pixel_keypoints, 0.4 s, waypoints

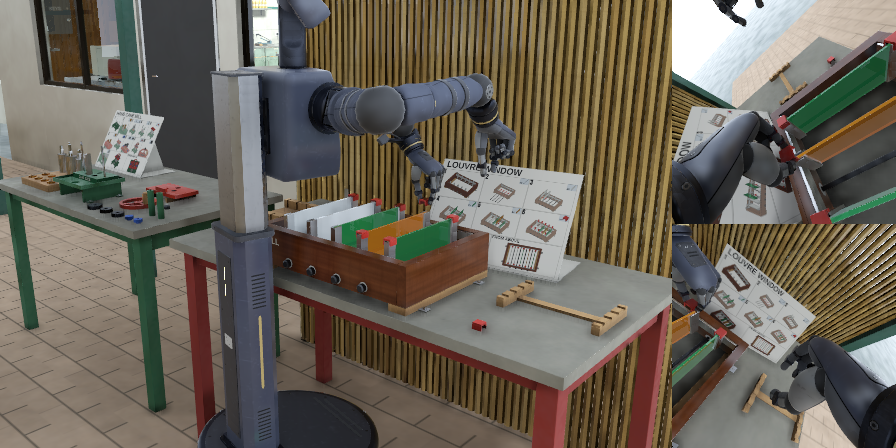R 365 -132 1681, 1 96 28, 64 -22 73, 20, tips 15 22 124, 15 71 125, 7 44 74, -10 41 65, -21 39 59. L 249 -68 1948, 1 96 28, -73 -19 66, 8, tips 15 -29 124, 16 -60 125, 6 -45 63, -10 -43 56, -22 -42 51. Base. Camera 683, -1 -96 -28

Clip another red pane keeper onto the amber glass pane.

R653342500647419501654415498t500500500m500499499r500500500l500501500 L589400500585463499591465502t505464484i507533482m500500500r500500500l501501500 B500500500
